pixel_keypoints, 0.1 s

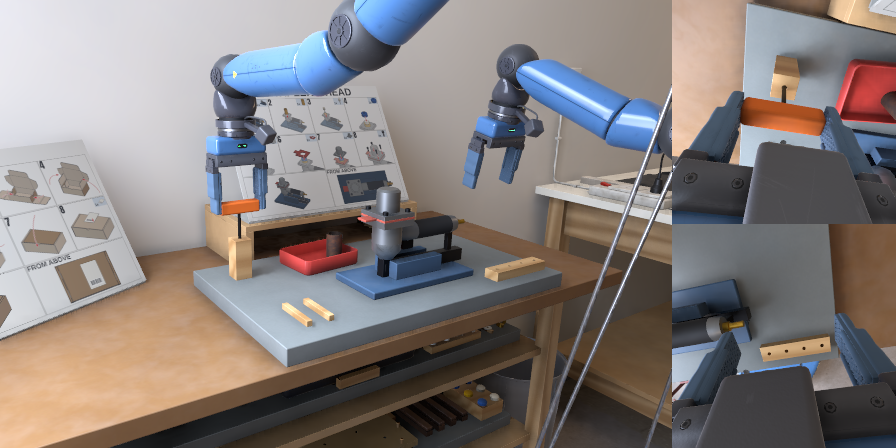R 304 -91 1167, -13 90 42, 84 -13 53, 94. L -176 -36 1056, 0 97 25, 84 -13 53, 75. Base. Camera 419, 2 -96 -27

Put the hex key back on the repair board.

R665344500 L400384504431477509373488499 B500500500
